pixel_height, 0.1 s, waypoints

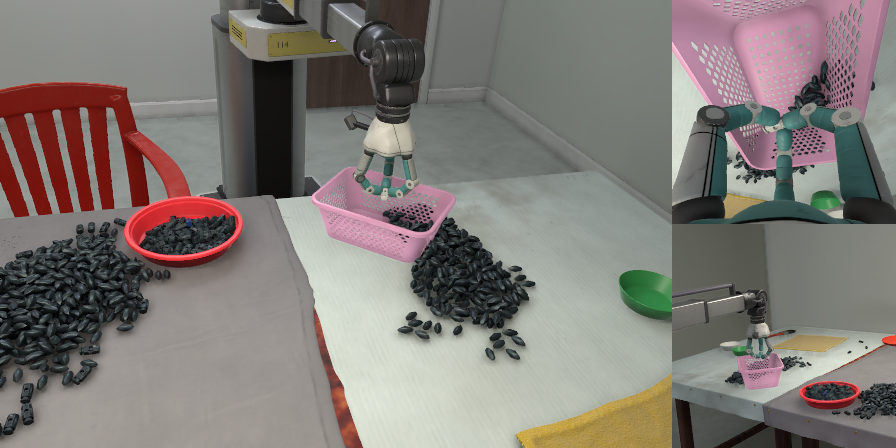R 115 515 932, 1 100 0, 94 -1 34, 8, tips 0 -14 132, 6 4 131, -13 8 132. Camera 613, 2 53 85, 100 -5 0

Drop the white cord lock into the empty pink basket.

R383200081499500500492t500502499i499499500m502498499
